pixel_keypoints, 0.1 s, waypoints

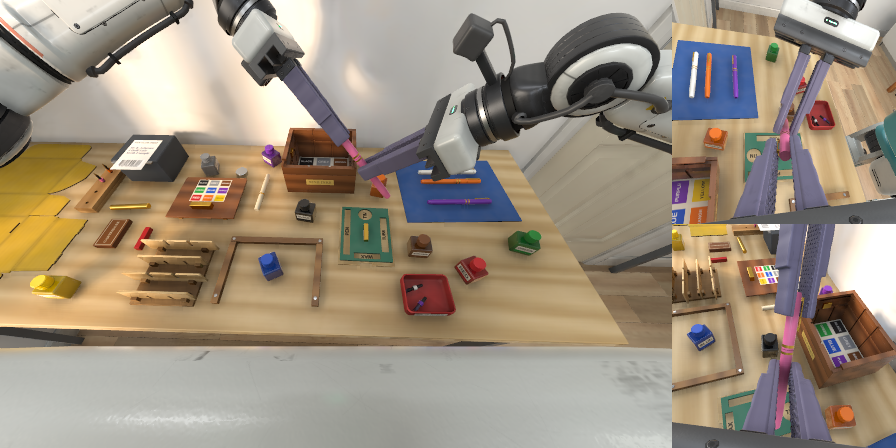R 58 -97 391, -64 15 75, 42 -75 51, 12. L 6 -146 364, 64 64 42, -5 58 -81, 15. Base. Head 0 56. Camera 451, 0 -56 -83

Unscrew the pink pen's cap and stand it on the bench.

R600370501531421509534410493 L449262500505363514500367484 B500500500 E499500
